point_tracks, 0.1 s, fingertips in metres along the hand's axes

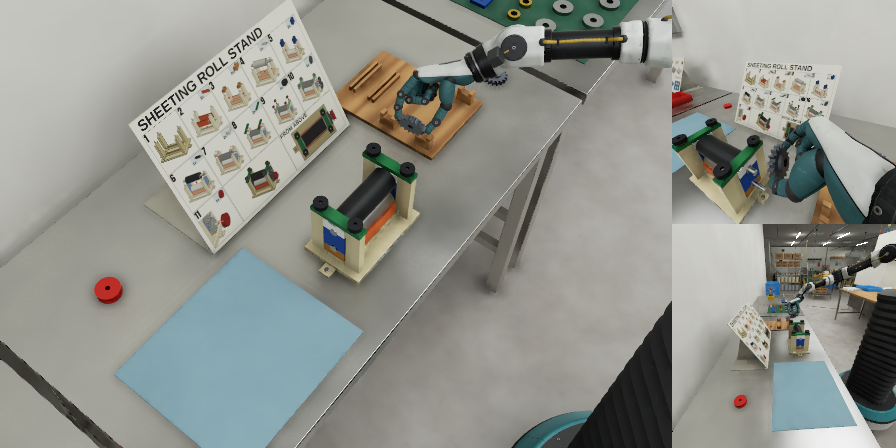R 145 -194 1435, -41 86 32, -88 -46 12, 30, tips 12 16 124, 15 76 125, 6 45 63, -10 43 56, -22 42 50. Base. Camera 1233, 0 -57 -82
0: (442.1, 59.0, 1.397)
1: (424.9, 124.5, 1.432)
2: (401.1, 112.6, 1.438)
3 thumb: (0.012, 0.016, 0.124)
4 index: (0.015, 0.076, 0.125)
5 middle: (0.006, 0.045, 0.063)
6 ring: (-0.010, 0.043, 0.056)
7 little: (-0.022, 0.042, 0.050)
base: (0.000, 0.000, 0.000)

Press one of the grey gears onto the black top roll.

0: (444.5, 65.0, 1.418)
1: (421.1, 127.6, 1.438)
2: (405.1, 118.8, 1.445)
3 thumb: (0.016, 0.038, 0.120)
4 index: (0.018, 0.056, 0.121)
6 ring: (-0.011, 0.043, 0.056)
